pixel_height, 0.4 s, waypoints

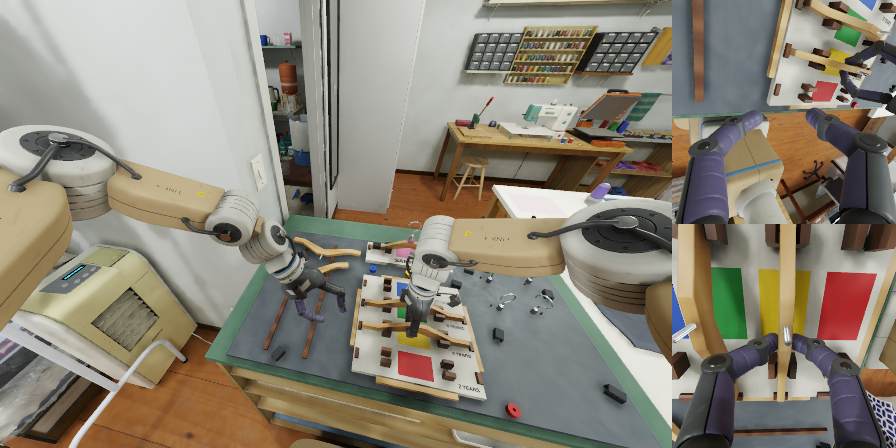R 191 574 292, 0 100 -4, -20 -4 -98, 5, tips 0 -11 145, 0 11 146. L -13 486 278, 51 85 -10, 86 -50 14, 41, tips 0 29 146, 0 -29 147. Base. Head 11 38. Camera 650, 0 62 78, 100 0 0

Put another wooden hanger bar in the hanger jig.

R408325076500500500513t500492501i500508500 L330311164500500500499i500500500 B500500500
